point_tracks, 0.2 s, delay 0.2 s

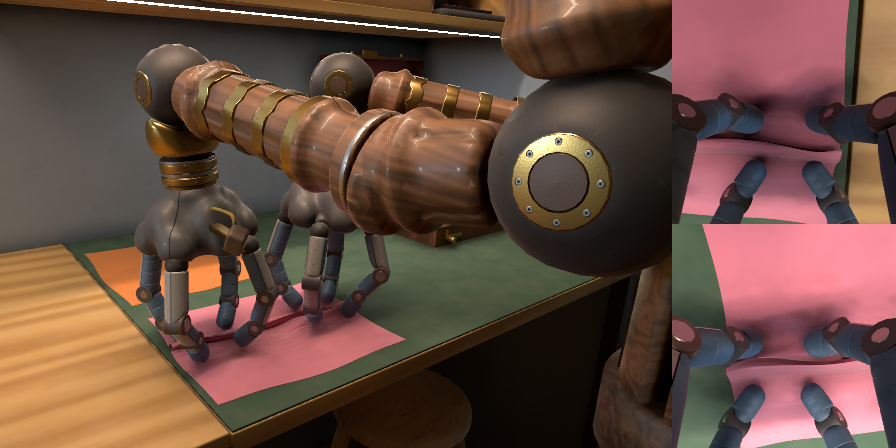R -20 104 728, -10 97 21, -98 -14 17, 53, tips 0 -37 178, 36 0 178, 0 35 177, -37 0 177. L -146 127 636, 6 95 31, -19 32 -93, 53, tips 0 37 178, 36 0 177, 0 -36 177, -37 0 177. Base. Camera 324, 3 -96 -28
0: (329.1, 213.4, 0.703)
1: (346.6, 304.3, 0.722)
2: (294.5, 295.7, 0.734)
3: (0.000, -0.037, 0.178)
4: (0.036, 0.000, 0.178)
5: (0.000, 0.035, 0.177)
6: (-0.037, 0.000, 0.177)
10: (197.8, 234.6, 0.599)
11: (198.6, 346.6, 0.602)
12: (223.4, 315.4, 0.671)
13: (0.000, 0.037, 0.178)
14: (0.036, 0.000, 0.177)
15: (0.000, -0.036, 0.177)
16: (-0.037, 0.000, 0.177)
base: (0.000, 0.000, 0.000)

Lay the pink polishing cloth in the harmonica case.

0: (328.9, 216.9, 0.712)
1: (340.1, 305.8, 0.730)
2: (302.9, 300.3, 0.739)
3: (0.000, -0.028, 0.175)
4: (0.024, 0.000, 0.174)
5: (0.000, 0.023, 0.174)
6: (-0.024, 0.000, 0.174)
10: (192.6, 239.4, 0.604)
11: (198.4, 346.5, 0.614)
12: (216.9, 324.1, 0.664)
13: (0.000, 0.028, 0.175)
14: (0.024, 0.000, 0.174)
15: (0.000, -0.025, 0.174)
16: (-0.024, 0.000, 0.174)
